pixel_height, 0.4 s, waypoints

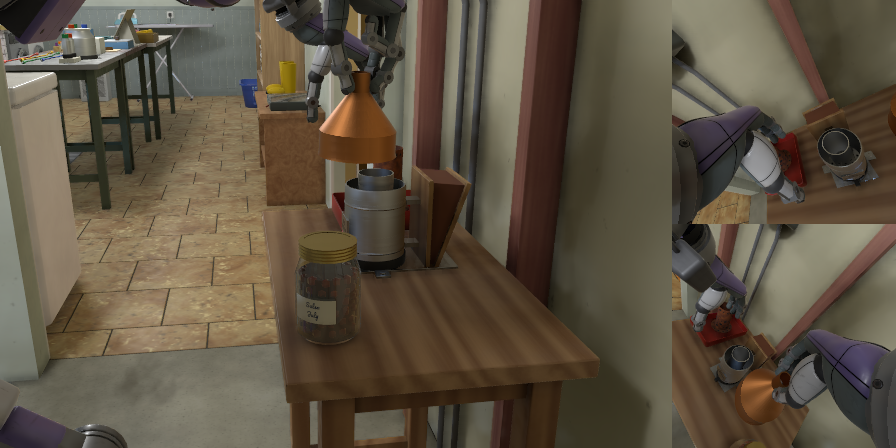R 28 79 746, 0 100 0, 84 0 54, 16, tips 15 30 124, 24 61 125, 6 60 125, -10 43 56. L 13 142 935, 1 100 0, -94 1 -34, 80, tips 15 1 125, 21 -94 125, 4 -94 126, -12 -95 121. Base. Camera 343, 0 32 95, 100 0 0

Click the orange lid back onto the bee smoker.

R374087246501498498485t502515495i498491497m500494497r500499500 L315100206500488500499t500499500i500500500m501500500r500500500 B500500500
